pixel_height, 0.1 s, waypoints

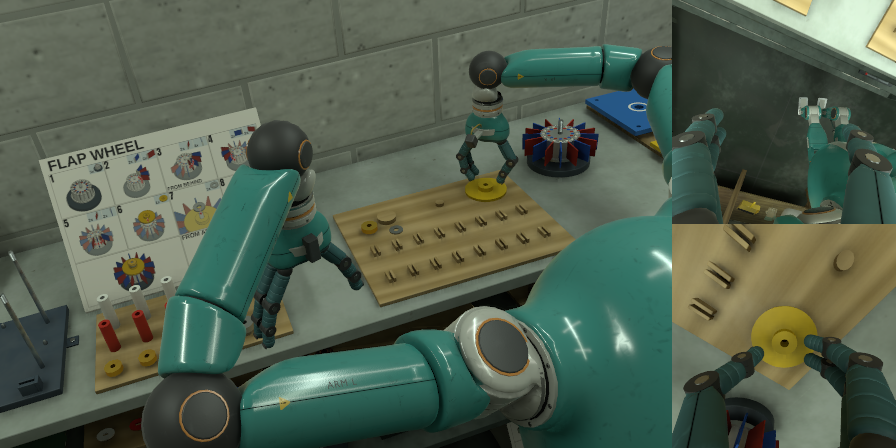R 229 728 1172, 0 100 1, -83 -1 55, 44, tips 0 -31 145, 12 30 146, -12 30 146. L -108 569 634, 0 100 0, 82 0 58, 126, tips 0 75 145, 12 -74 147, -12 -74 147. Base. Camera 777, -7 57 82, 99 13 0

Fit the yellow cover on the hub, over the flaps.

R486176047500500500499t500500500i500500500m500500500 L310305208 B500500500
